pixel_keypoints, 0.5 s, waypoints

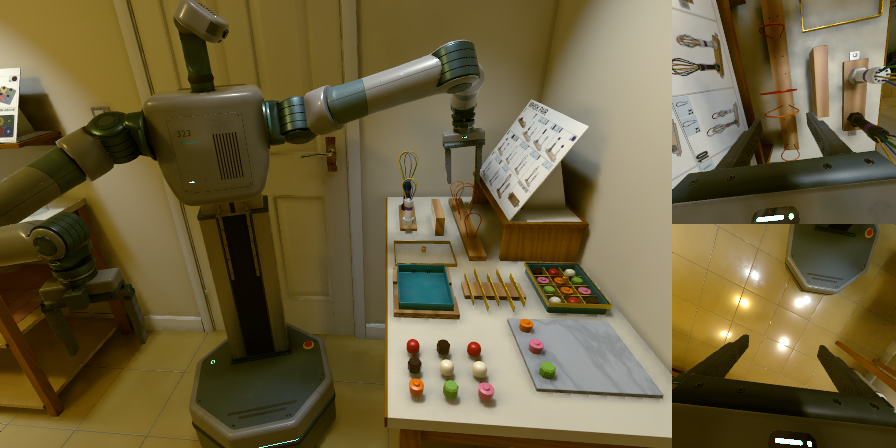R -483 251 801, 6 89 45, 98 -14 14, 128. L 444 -159 1319, 14 89 43, -98 8 17, 83. Base. Camera 635, -6 -89 -45

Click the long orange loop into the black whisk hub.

R253607500236684500309666500 L625402517611453517640448517 B500500500
